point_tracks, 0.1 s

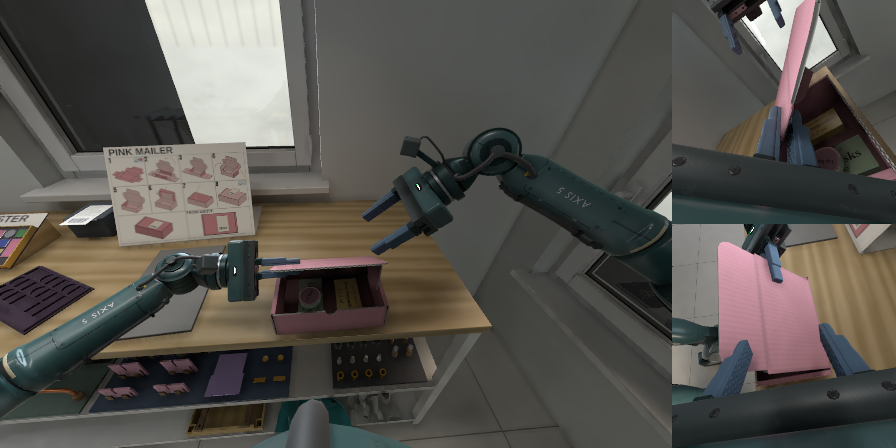R 70 12 411, -72 54 43, -9 -69 72, 74. L -83 85 450, 99 -3 16, 4 100 -8, 9. Base. Camera 1204, 0 -82 -58
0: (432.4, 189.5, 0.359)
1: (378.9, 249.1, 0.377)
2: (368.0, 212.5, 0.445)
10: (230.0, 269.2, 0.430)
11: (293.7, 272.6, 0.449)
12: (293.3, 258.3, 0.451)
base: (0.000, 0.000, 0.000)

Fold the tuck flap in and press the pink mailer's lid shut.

0: (390.9, 179.9, 0.351)
1: (347.8, 248.3, 0.368)
2: (342.0, 215.1, 0.443)
10: (230.0, 269.8, 0.431)
11: (293.6, 270.9, 0.450)
12: (293.2, 260.6, 0.451)
